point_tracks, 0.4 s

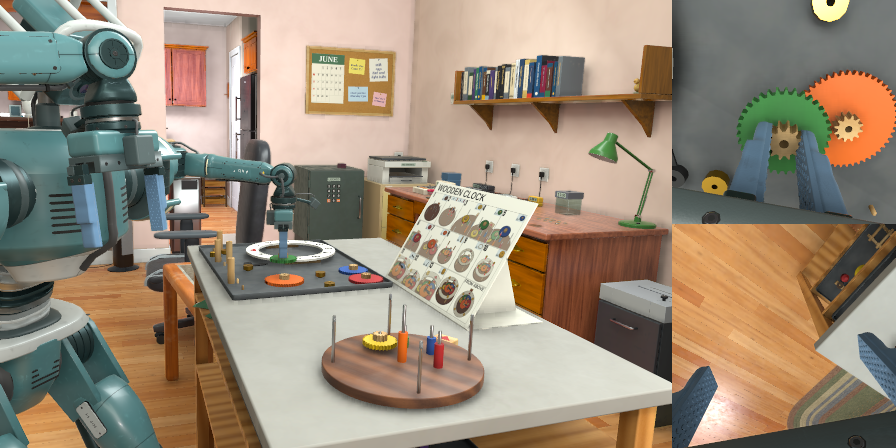R -261 6 733, 9 99 13, 36 -16 92, 110. L -142 76 1575, -3 98 18, 8 18 -98, 20. Base. Camera 424, 3 -98 -17
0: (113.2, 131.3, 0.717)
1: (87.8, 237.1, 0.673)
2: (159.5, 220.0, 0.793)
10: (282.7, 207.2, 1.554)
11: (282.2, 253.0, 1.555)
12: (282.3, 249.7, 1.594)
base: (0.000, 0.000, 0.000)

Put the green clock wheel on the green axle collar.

0: (113.4, 131.6, 0.717)
1: (88.0, 237.5, 0.673)
2: (159.7, 220.3, 0.793)
10: (306.5, 202.2, 1.484)
11: (306.2, 249.3, 1.496)
12: (305.2, 247.6, 1.515)
